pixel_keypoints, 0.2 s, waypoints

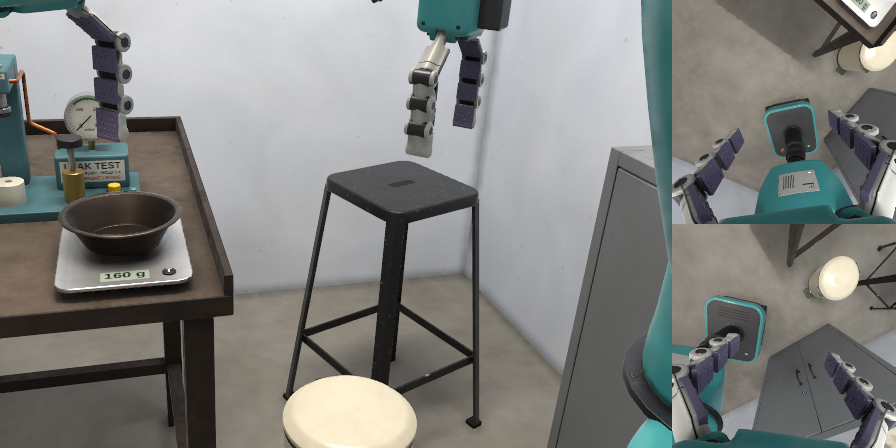R 109 -86 734, -5 92 40, 48 -33 81, 116. L -208 -47 515, -5 92 40, 48 -33 81, 116. Camera 456, 5 -92 -40

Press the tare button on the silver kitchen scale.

R619194500587390524621358479 L193144501
